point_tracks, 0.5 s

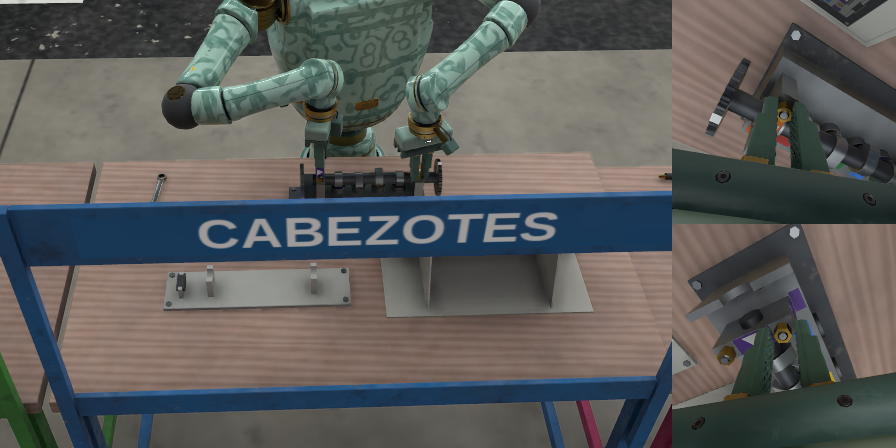R -32 -143 1870, 0 70 72, 17 -71 69, 20. L 177 -108 1839, -1 71 71, -94 23 -24, 12. Base. Camera 1359, 1 -71 -70
0: (319.6, 113.0, 1.784)
1: (318.3, 163.0, 1.856)
2: (321.8, 150.8, 1.884)
10: (423.2, 127.9, 1.754)
11: (411.5, 173.9, 1.835)
12: (425.5, 170.6, 1.843)
base: (0.000, 0.000, 0.000)

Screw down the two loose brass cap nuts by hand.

0: (319.4, 113.1, 1.783)
1: (318.3, 163.1, 1.855)
2: (321.4, 150.8, 1.883)
10: (422.8, 127.7, 1.753)
11: (407.9, 174.5, 1.832)
12: (428.2, 169.5, 1.844)
